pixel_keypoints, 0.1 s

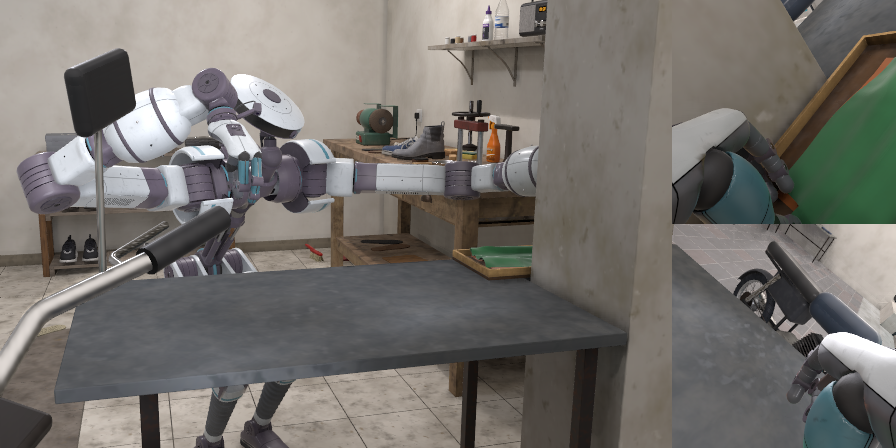R -196 -54 1553, -1 98 20, 46 18 -87, 36, tips 23 19 141, 23 97 142, 9 54 93. L 626 75 1861, 6 99 15, 16 -15 97, 24, tips 21 -35 153, 29 -80 154, 6 -80 154. Base. Camera 1297, 0 -98 -20

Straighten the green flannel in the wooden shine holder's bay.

R407377500404458501414465498t500500500i500500500m500500500 L741476500741544494743547506t502476492i500514495m500507497 B500500500
